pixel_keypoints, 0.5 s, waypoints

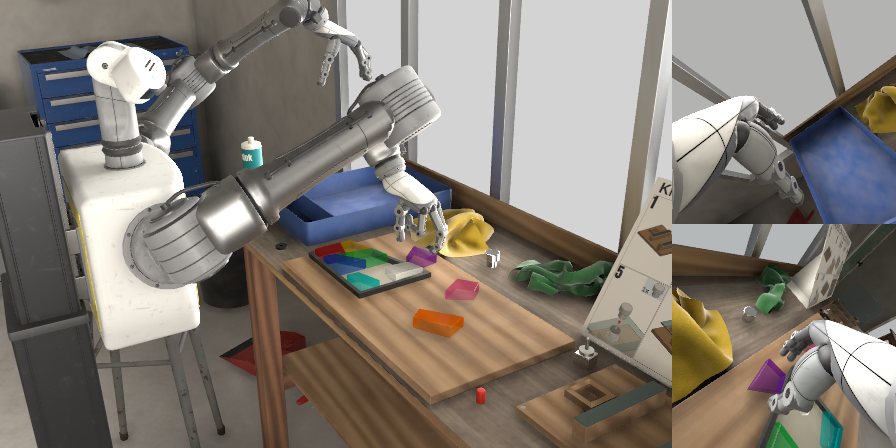R 172 33 1475, 1 92 40, 76 25 -60, 67, tips 12 9 134, 25 93 136, 7 93 136, -11 43 71. L 22 -358 1744, 4 92 39, -90 20 -39, 104, tips 9 10 133, 25 -112 135, 6 -113 135, -11 -113 131. Camera 688, -4 -92 -39

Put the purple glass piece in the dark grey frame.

R584463509567534507599550510t500500500i500500500m500500500r500500500 L506207500485286500530277500
